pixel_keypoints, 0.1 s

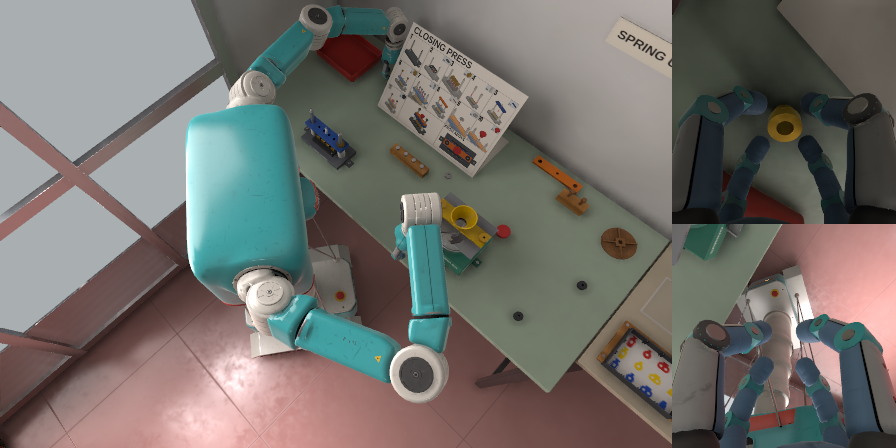R 174 59 1017, 6 39 92, -82 54 -17, 30, tips 0 -21 123, 21 0 123, 0 22 123, -21 0 123. L 209 -547 1570, 9 43 90, 69 63 -37, 38, tips 0 26 123, 26 0 123, 0 -26 123, -25 0 123. Base. Camera 1258, -6 -39 -92

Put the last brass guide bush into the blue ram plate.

R578507500582526501563546499i500500500m500500500r500500500 L557234500561278501552268499t500495500i494500500m500505500r505500500 B500500500
